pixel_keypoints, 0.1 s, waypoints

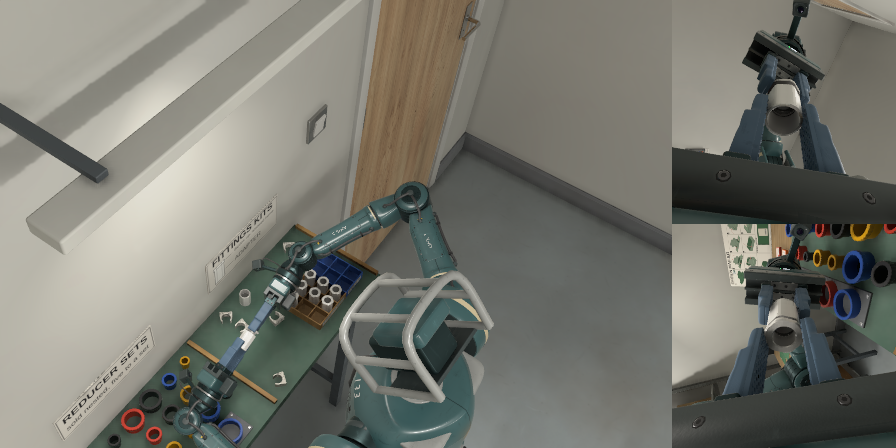R -195 246 1758, -55 80 -25, -6 25 96, 30. L -224 288 1745, 56 -79 25, -19 -41 -89, 29. Base. Camera 1764, 8 -61 -78

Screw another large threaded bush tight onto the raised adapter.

R446591500418651502418654498 L375743500402675502407682499 B500500500
